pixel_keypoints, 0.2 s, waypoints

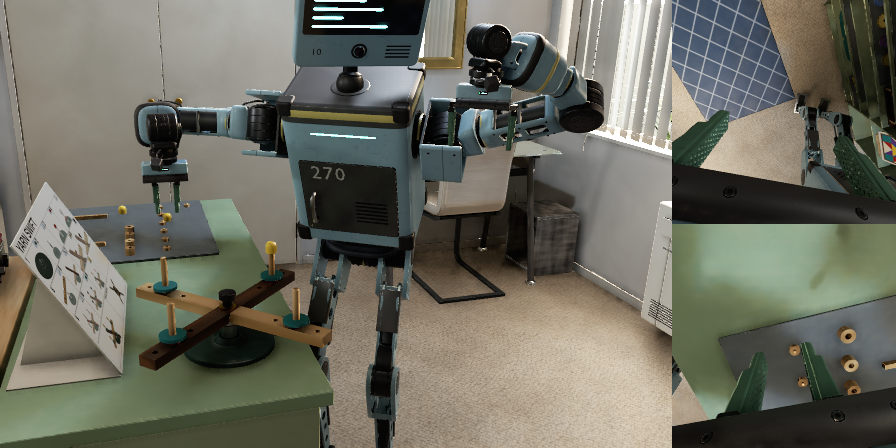R -433 -41 1705, -1 95 30, -96 7 -26, 36. L 307 -174 1416, -2 95 31, -96 -11 27, 110. Base. Camera 643, 1 -95 -31

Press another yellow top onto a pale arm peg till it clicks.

R308404570322466569301468570 L647292500611374500673380500 B500500500
